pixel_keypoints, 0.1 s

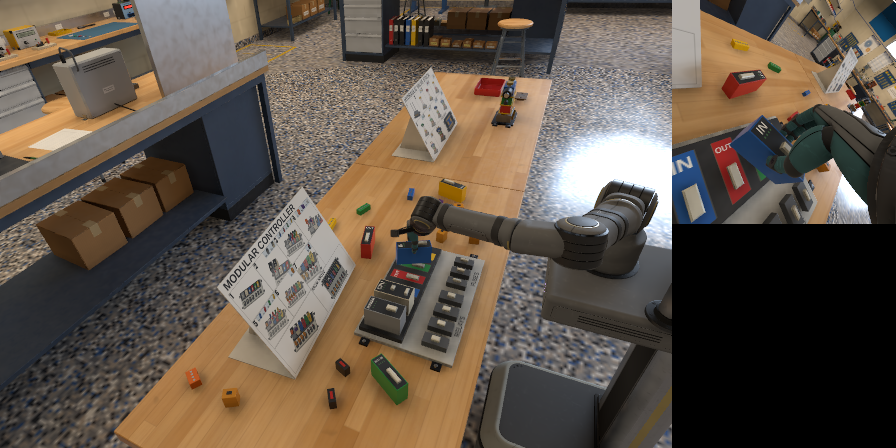R 216 61 1180, 8 80 60, 0 -60 80, 26, tips 12 21 104, 17 59 105, 3 60 105. Base. Camera 889, -7 -80 -60

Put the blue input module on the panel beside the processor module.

R571492474570550481570539471t502525491i500483495m500490497 B500500500
